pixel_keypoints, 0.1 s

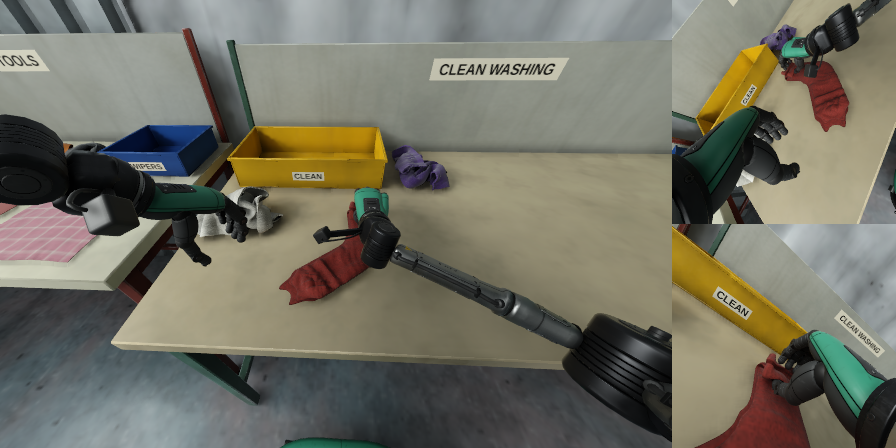R 64 -33 591, 1 17 98, 2 -98 17, 26, tips 15 27 124, 21 68 125, 4 67 125, -12 65 121, -28 67 109. L -192 37 377, 1 74 68, -59 55 -59, 48, tips 15 -15 125, 21 -79 125, 4 -78 125, -13 -79 122, -27 -81 109. Base. Head 3 32. Camera 1235, -1 -73 -68

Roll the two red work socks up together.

R528461491523492493523472491t500500500i500499500m500500500r500502500l501502500 L354441500365553496404513504t500500500i500500500m500499500r500500500l500501500
